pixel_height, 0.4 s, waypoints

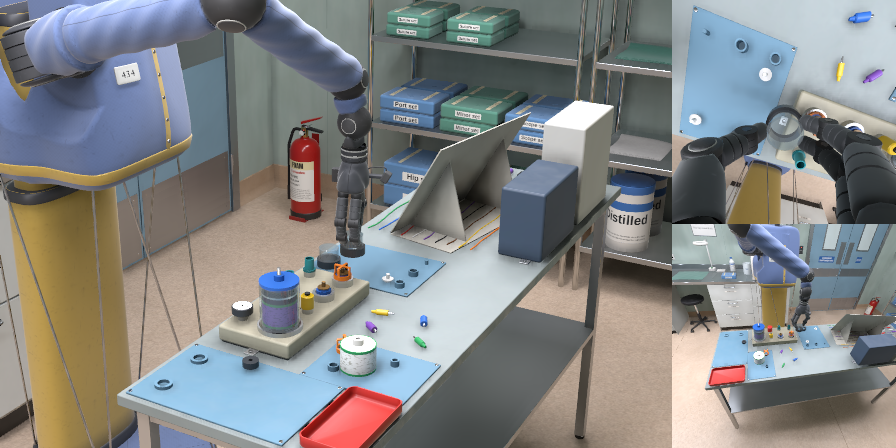R 36 951 2257, -1 100 0, -24 0 -97, 38, tips 0 -31 176, 15 29 177, -15 30 178. Base. Camera 1052, 0 38 92, 100 0 0

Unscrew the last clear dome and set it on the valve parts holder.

R358241063499581499486t500521493i500485496m500484496 B500499500
